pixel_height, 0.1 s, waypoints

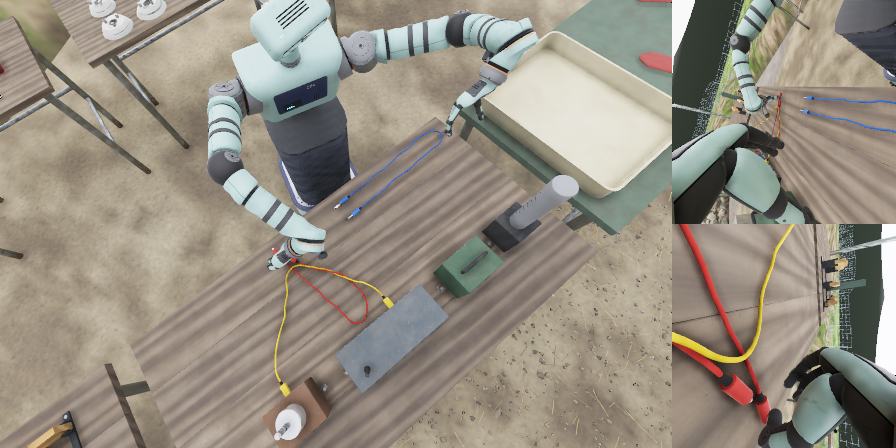R -276 916 244, -40 82 41, -71 0 -70, 17, tips 14 19 91, 14 60 92, 5 36 62. L 282 691 537, 13 94 -32, 92 0 39, 81, tips 13 10 103, 18 -89 104, 3 -90 105. Base. Camera 944, -9 93 35, 100 10 0

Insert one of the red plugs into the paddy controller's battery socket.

R278255016500499500495t501504499i501496499m500500500 L464123253499500500500 B500500500
